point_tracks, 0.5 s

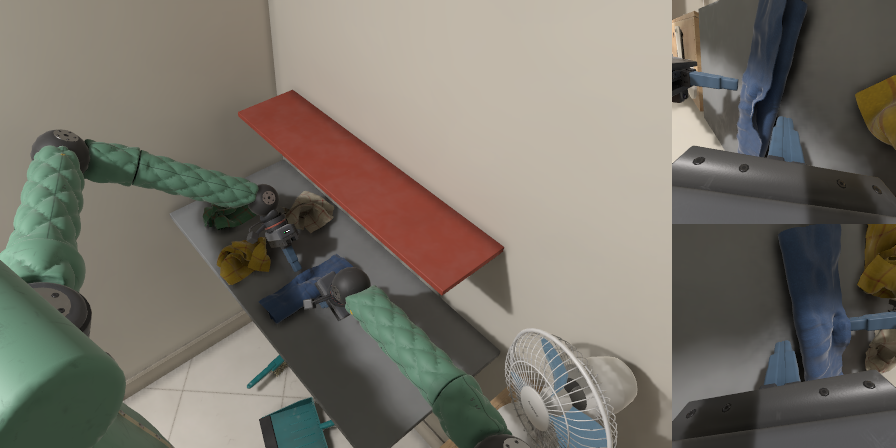R -30 208 1365, -31 32 90, -55 -83 11, 0. L -111 120 1454, 43 89 14, -44 8 89, 0. Base. Camera 1164, 0 -69 -72
0: (338.1, 293.1, 1.258)
1: (325.8, 305.3, 1.364)
2: (321.7, 298.9, 1.366)
10: (276.4, 227.6, 1.438)
11: (294.2, 265.6, 1.463)
12: (296.8, 265.6, 1.445)
base: (0.000, 0.000, 0.000)

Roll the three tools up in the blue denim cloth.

0: (335.9, 291.0, 1.277)
1: (323.9, 303.1, 1.383)
2: (319.9, 296.8, 1.385)
10: (277.9, 231.1, 1.444)
11: (296.0, 269.0, 1.467)
12: (298.6, 268.9, 1.449)
